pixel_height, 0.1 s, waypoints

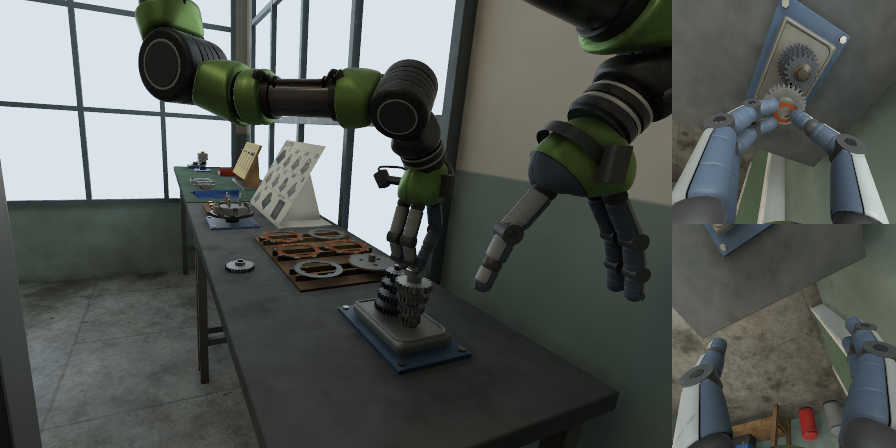R 227 130 354, 0 100 0, 100 0 7, 126, tips 0 -75 146, 12 74 147, -12 74 147. L 132 183 547, 0 100 0, 71 0 70, 13, tips 0 16 144, 12 -14 146, -12 -15 146. Base. Camera 319, 1 24 97, 100 -6 0

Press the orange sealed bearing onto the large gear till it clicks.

R556278188500500500500 L414266125501499500487t500471483i500525488m500525487 B500500500
